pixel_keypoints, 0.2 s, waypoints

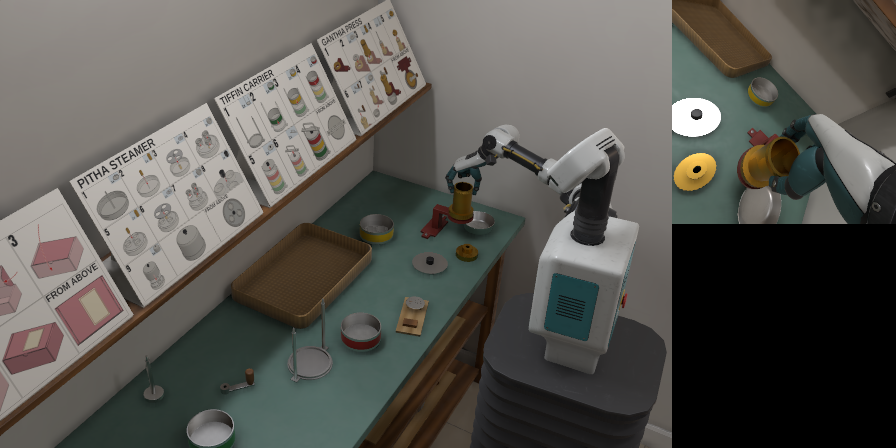R 403 -108 2408, 1 83 56, -94 -18 28, 51, tips 13 14 124, 23 80 125, 6 79 125, -10 41 57, -22 42 52. Base. Camera 1457, 0 -82 -57

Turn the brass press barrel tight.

R629398499634451498618444501t507530493i499486498m500485496r500501499l500500500 B500500500
